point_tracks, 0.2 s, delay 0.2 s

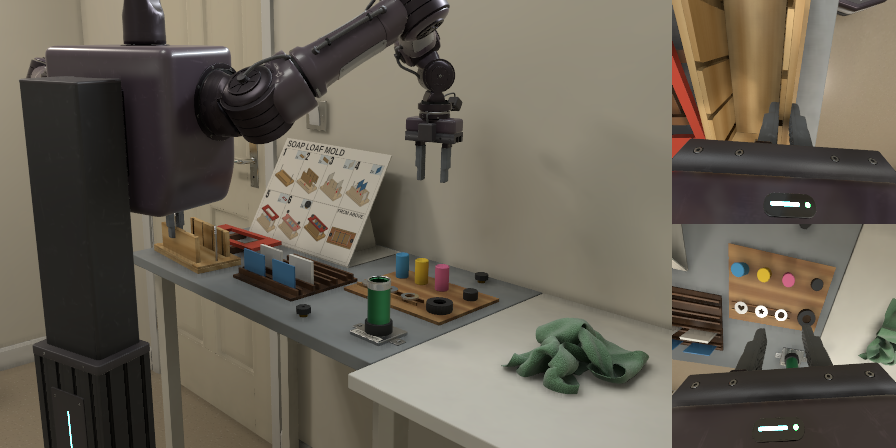R 204 -103 1561, 0 97 25, 85 13 -51, 43. L -408 21 1884, 1 97 26, -79 17 -59, 11. Base. Camera 570, 0 -97 -25
0: (433.4, 117.3, 1.531)
1: (418.1, 172.9, 1.577)
2: (445.3, 175.9, 1.545)
10: (171.8, 185.1, 1.853)
11: (169.3, 232.3, 1.875)
12: (180.6, 230.2, 1.893)
base: (0.000, 0.000, 0.000)

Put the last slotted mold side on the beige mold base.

0: (433.6, 117.6, 1.532)
1: (418.3, 173.2, 1.578)
2: (445.4, 176.1, 1.546)
10: (172.2, 185.4, 1.853)
11: (167.2, 232.9, 1.872)
12: (182.5, 230.2, 1.897)
